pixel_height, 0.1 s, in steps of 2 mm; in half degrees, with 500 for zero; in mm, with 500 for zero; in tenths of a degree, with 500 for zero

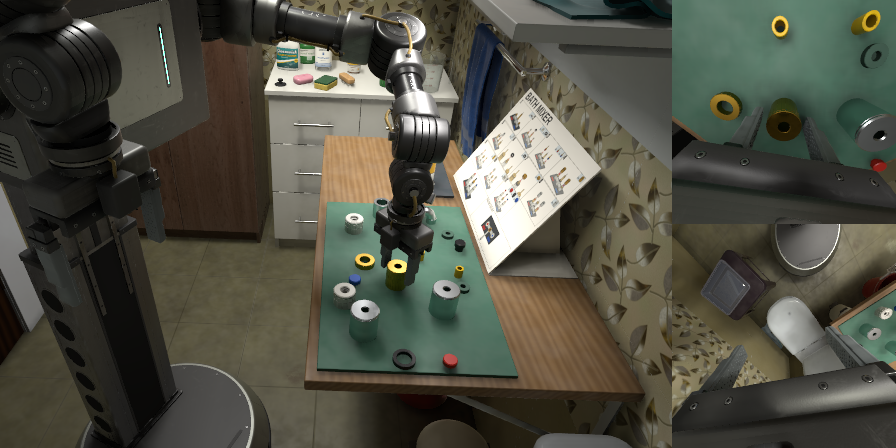R -229 351 416, 0 100 0, 44 0 90, 110. L 146 634 746, 0 100 0, 62 0 -79, 57. Base. Camera 1561, 2 58 82, 100 -4 0

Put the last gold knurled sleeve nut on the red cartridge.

R115259605 L396270462499500499475 B500500500
